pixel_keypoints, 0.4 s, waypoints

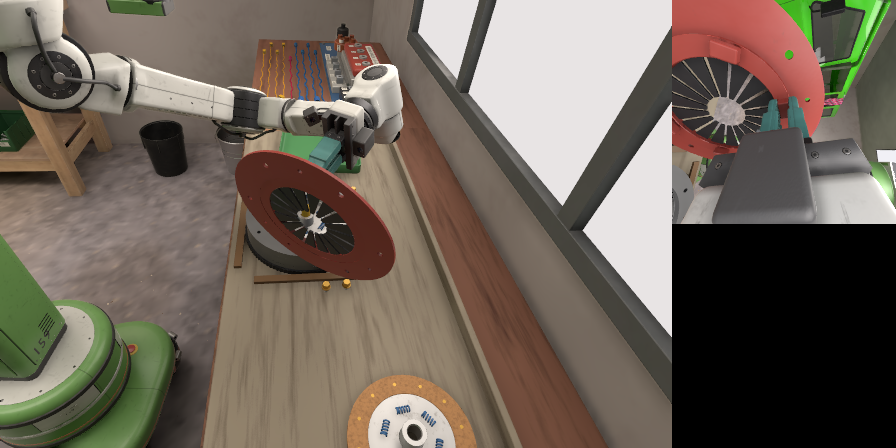R -34 -71 561, -49 73 -47, -7 -57 -82, 15. Base. Camera 696, 6 -73 -68

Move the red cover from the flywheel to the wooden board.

R511434568474515573473505597 B500500500
